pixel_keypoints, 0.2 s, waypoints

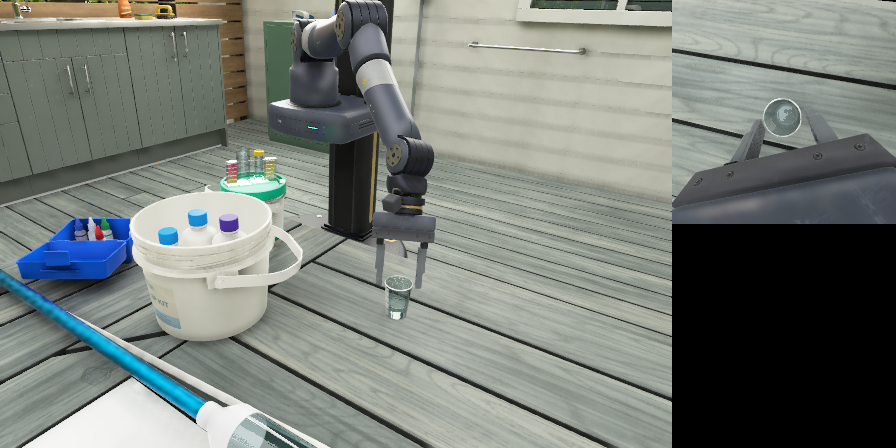R 115 102 860, -8 100 2, -99 -9 13, 60. Camera 527, 2 -90 -43

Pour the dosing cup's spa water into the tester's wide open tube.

R566494500582595501539588500
